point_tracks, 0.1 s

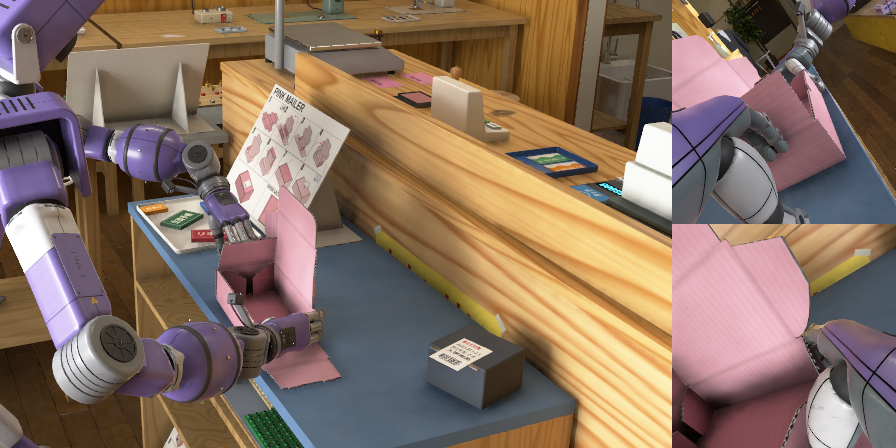R -105 174 1780, -29 -2 96, 95 -9 29, 96, tips -19 -15 111, 21 126 112, 4 117 123, -13 118 117. L -206 71 1967, 15 98 14, -51 -4 86, 61, tips 15 -14 125, 21 -89 125, 4 -90 127, -13 -80 122. Base. Camera 1670, 3 -93 -37
0: (293.2, 328.2, 1.666)
1: (244.7, 324.0, 1.764)
2: (307.6, 316.5, 1.797)
3: (-0.019, -0.015, 0.111)
4: (0.021, 0.126, 0.112)
5: (0.004, 0.117, 0.123)
6: (-0.013, 0.118, 0.117)
10: (220.9, 199.4, 1.950)
11: (222.6, 257.4, 2.002)
12: (239.7, 260.5, 1.933)
13: (0.015, -0.014, 0.125)
14: (0.021, -0.089, 0.125)
15: (0.004, -0.090, 0.127)
16: (-0.013, -0.080, 0.122)
base: (0.000, 0.000, 0.000)

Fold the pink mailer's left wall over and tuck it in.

0: (290.4, 326.5, 1.674)
1: (241.3, 322.1, 1.771)
2: (303.7, 314.0, 1.806)
3: (-0.015, -0.006, 0.116)
4: (0.022, 0.119, 0.116)
5: (0.005, 0.110, 0.126)
6: (-0.013, 0.104, 0.123)
10: (221.9, 200.8, 1.945)
11: (222.7, 258.8, 1.999)
12: (240.7, 262.4, 1.926)
14: (0.022, -0.098, 0.124)
15: (0.004, -0.089, 0.126)
16: (-0.013, -0.080, 0.121)
